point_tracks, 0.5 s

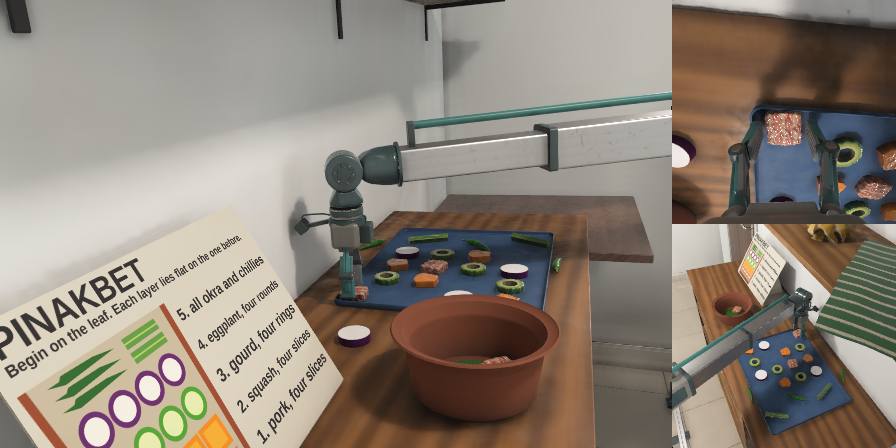R 32 120 1146, 8 96 26, 26 -28 93, 55. Base. Camera 447, -8 -96 -26
0: (346.6, 225.5, 1.114)
1: (346.8, 292.0, 1.111)
2: (355.6, 277.6, 1.180)
base: (0.000, 0.000, 0.000)

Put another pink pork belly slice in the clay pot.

0: (348.4, 224.6, 1.126)
1: (348.5, 290.3, 1.123)
2: (357.2, 276.2, 1.193)
